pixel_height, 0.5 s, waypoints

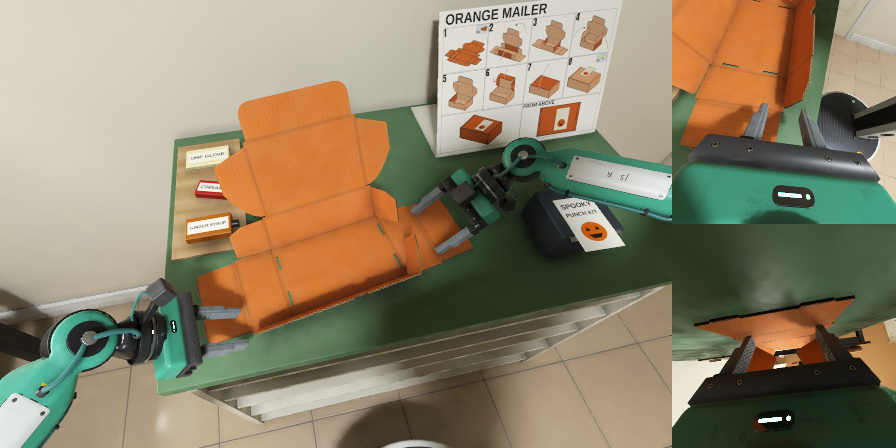R 185 595 393, -72 64 -28, 36 0 -93, 90. L -167 568 180, 71 65 28, 37 0 -93, 46. Base. Camera 612, -1 83 56, 100 1 0

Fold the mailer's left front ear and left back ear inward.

R428229012500500499500 L255319042500500500500 B500500500
